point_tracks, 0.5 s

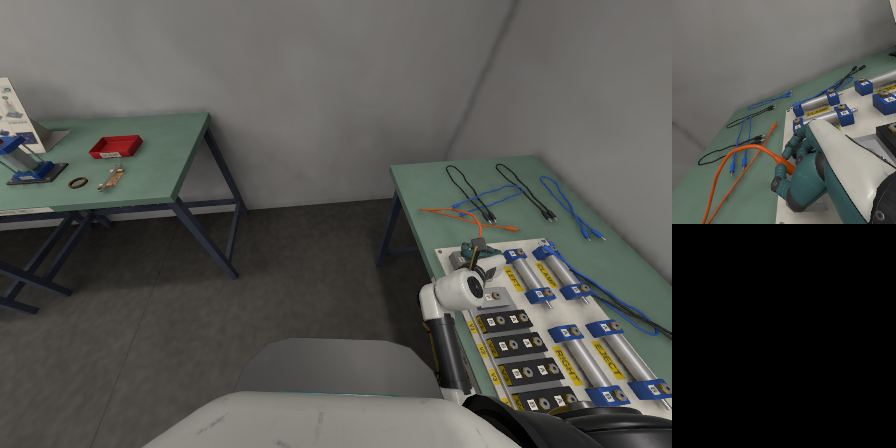R 389 60 640, 13 -40 91, 99 11 -9, 2, tips 20 33 107, 19 56 108, 6 45 62, -10 43 56, -22 42 51. Base. Head 2 52. Camera 644, 0 -61 -79
0: (495.8, 269.8, 0.531)
1: (470.0, 244.1, 0.641)
2: (478.3, 245.1, 0.639)
3: (0.020, 0.033, 0.107)
4: (0.019, 0.056, 0.108)
5: (0.006, 0.045, 0.062)
6: (-0.010, 0.043, 0.056)
7: (-0.022, 0.042, 0.051)
base: (0.000, 0.000, 0.000)
head: (0.030, 0.905)

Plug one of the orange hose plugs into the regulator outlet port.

0: (495.5, 268.9, 0.545)
1: (470.7, 244.0, 0.655)
2: (478.0, 244.9, 0.653)
3: (0.019, 0.055, 0.091)
4: (0.024, 0.037, 0.093)
6: (-0.010, 0.042, 0.056)
7: (-0.021, 0.042, 0.051)
